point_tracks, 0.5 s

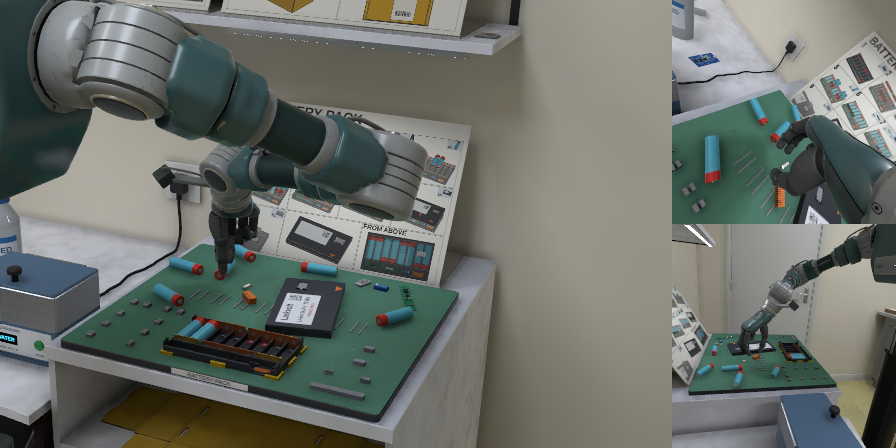R -185 60 1580, -5 94 34, -5 -34 94, 30, tips 15 24 124, 24 69 125, 6 69 125, -10 40 66, -21 39 59. Base. Camera 677, 4 -94 -34
0: (223.3, 190.0, 1.539)
1: (221.8, 265.0, 1.557)
2: (223.7, 253.5, 1.603)
3: (0.015, 0.024, 0.124)
4: (0.024, 0.069, 0.125)
5: (0.006, 0.069, 0.125)
6: (-0.010, 0.040, 0.066)
7: (-0.021, 0.039, 0.059)
base: (0.000, 0.000, 0.000)

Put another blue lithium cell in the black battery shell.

0: (233.8, 168.9, 1.649)
1: (222.7, 237.6, 1.671)
2: (243.0, 230.8, 1.707)
7: (-0.022, 0.039, 0.059)
